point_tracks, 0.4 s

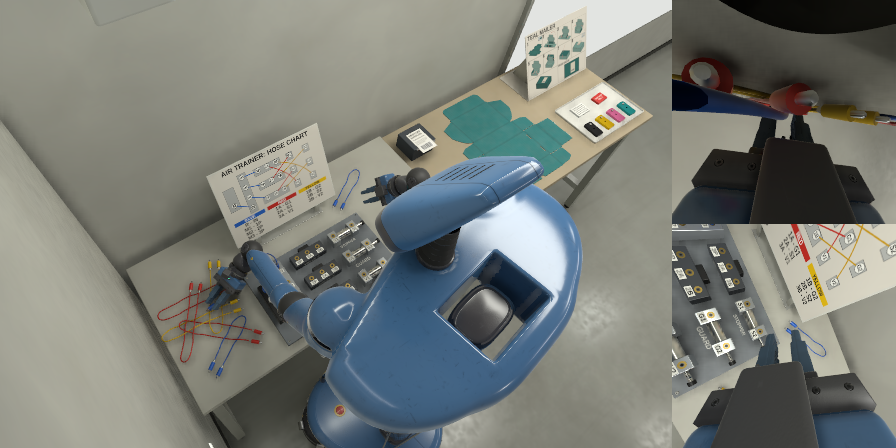R 106 -94 1659, -66 19 73, -27 -96 1, 22. L -418 270 1653, -60 80 5, 74 58 -33, 24. Base. Camera 1586, 4 -53 -85
0: (392.3, 186.9, 1.572)
1: (367.8, 201.4, 1.659)
2: (364.5, 189.7, 1.660)
10: (232.9, 274.4, 1.648)
11: (216.4, 306.4, 1.646)
12: (207.9, 298.3, 1.661)
base: (0.000, 0.000, 0.000)

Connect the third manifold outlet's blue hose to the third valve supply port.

0: (392.3, 186.9, 1.573)
1: (367.8, 201.4, 1.659)
2: (364.5, 189.6, 1.660)
10: (233.4, 275.1, 1.653)
11: (216.9, 307.1, 1.651)
12: (208.5, 299.0, 1.666)
